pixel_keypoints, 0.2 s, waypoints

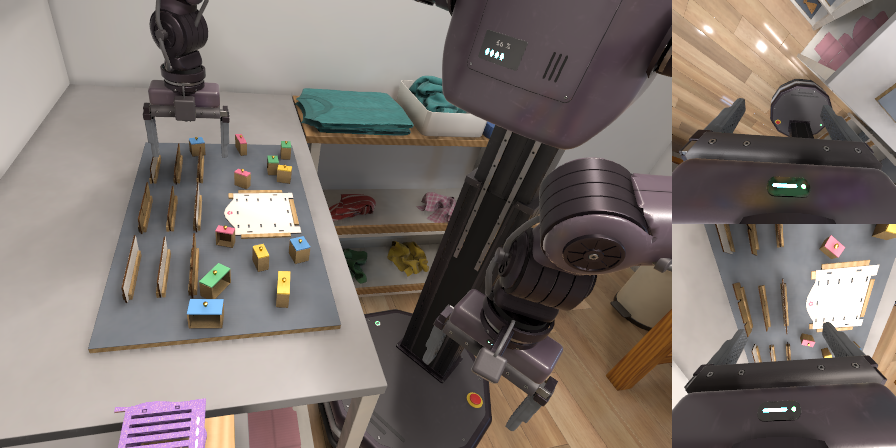R -271 -139 760, -14 78 61, 97 -4 26, 110. L 171 203 517, -13 77 62, -73 -50 47, 110. Base. Camera 564, 14 -78 -62

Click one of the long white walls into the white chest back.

R349293500 L670650499591688499681793500 B500500500
